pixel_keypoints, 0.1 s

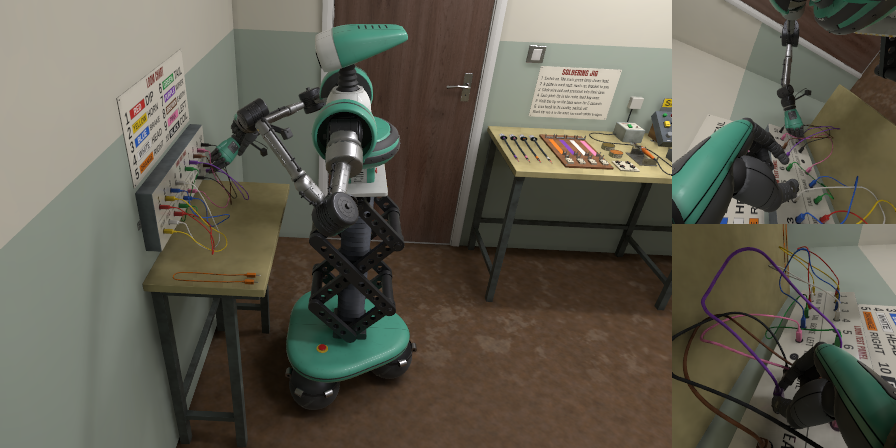R -467 -206 1907, -79 52 33, -3 51 -86, 0, tips 15 38 124, 16 59 125, 7 45 62, -10 43 56, -22 42 51. L -272 -221 1472, -45 63 64, -9 68 -73, 10, tips 15 -29 124, 15 -65 125, 6 -43 74, -10 -40 66, -21 -39 60. Base. Camera 1768, 4 -85 -52

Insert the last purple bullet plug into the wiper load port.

R398391502376417502375420502t503526488i504474488r500500500l500500500 L421339500405391498407380502t500500500i500500500m500500500r500500500l500500500 B500500500
